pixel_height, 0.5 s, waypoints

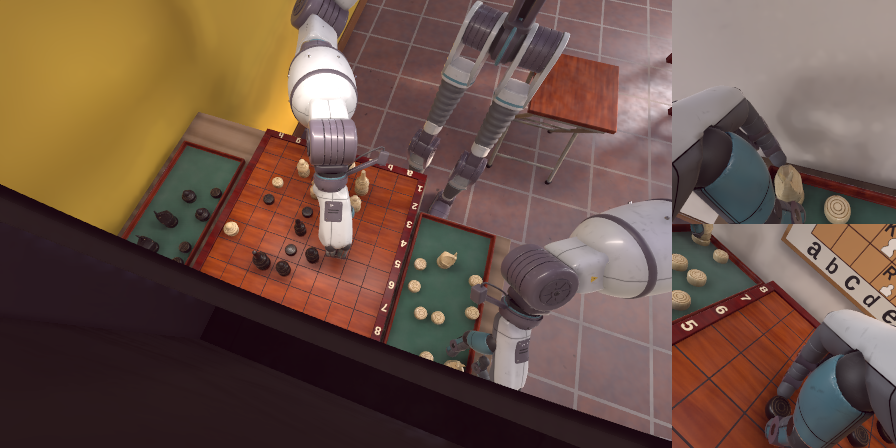R -2 702 240, 1 100 0, -8 0 -100, 12, tips 21 34 154, 24 78 155, 9 54 85. L 239 703 -25, -39 91 -11, -26 1 97, 27, tips 21 -25 153, 22 -91 155, 9 -54 93. Base. Camera 754, -1 93 38, 100 1 0

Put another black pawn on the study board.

R339242051500501500502t500498500i500501500m500500500 L460367051500501500485t500490500i502513500m500500500 B500500500
